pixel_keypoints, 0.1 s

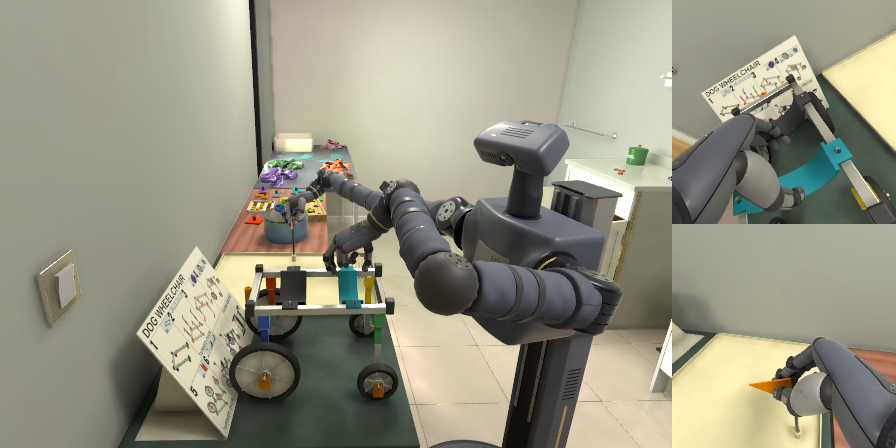R -160 -6 1609, -11 94 -33, -99 -11 2, 0, tips 15 42 123, 23 52 126, 6 52 124, -10 40 61, -21 40 55. L 31 102 1042, -4 86 50, 100 0 7, 58, tips 15 -10 125, 24 -83 125, 7 -83 125, -10 -40 66, -21 -39 59. Base. Camera 1523, 1 -94 -35

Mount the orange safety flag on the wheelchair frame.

R460443495t507542472i493475486m499480487r500500497l500500499 L515497500530562500495562500t500500500i500501500m500500500r500500499l500500500 B500500500
